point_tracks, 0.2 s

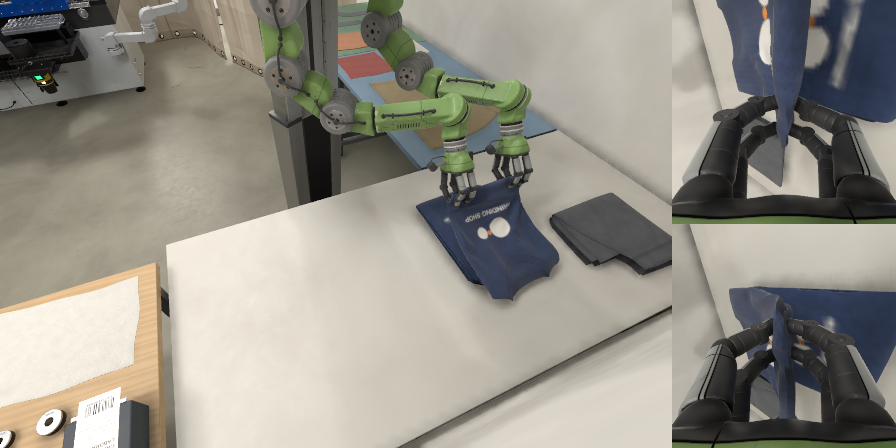R 363 -69 893, 21 91 35, -31 -27 91, 3, tips 19 -11 145, 18 8 143, -18 11 144, -18 -9 144. L 542 -126 937, 20 92 34, -31 -28 91, 4, tips 18 11 145, 18 -9 144, -18 -11 145, -18 9 144. Base. Camera 817, -1 -63 -78
0: (455.1, 159.5, 0.852)
1: (460.6, 200.5, 0.883)
2: (455.3, 198.9, 0.904)
3: (0.019, -0.011, 0.145)
4: (0.018, 0.008, 0.143)
5: (-0.018, 0.011, 0.144)
6: (-0.018, -0.009, 0.144)
10: (510.3, 143.3, 0.895)
11: (507.0, 181.8, 0.948)
12: (513.6, 183.0, 0.925)
13: (0.018, 0.011, 0.145)
14: (0.018, -0.009, 0.144)
15: (-0.018, -0.011, 0.145)
16: (-0.018, 0.009, 0.144)
base: (0.000, 0.000, 0.000)

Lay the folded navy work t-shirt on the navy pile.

0: (454.3, 159.9, 0.854)
1: (459.4, 200.6, 0.887)
2: (454.8, 199.1, 0.906)
3: (0.019, 0.015, 0.130)
4: (0.018, -0.024, 0.123)
5: (-0.018, -0.022, 0.123)
6: (-0.018, 0.025, 0.122)
10: (509.5, 143.3, 0.898)
11: (506.8, 181.8, 0.949)
12: (512.2, 182.8, 0.931)
13: (0.019, -0.014, 0.131)
14: (0.018, 0.023, 0.123)
15: (-0.018, 0.023, 0.123)
16: (-0.018, -0.023, 0.123)
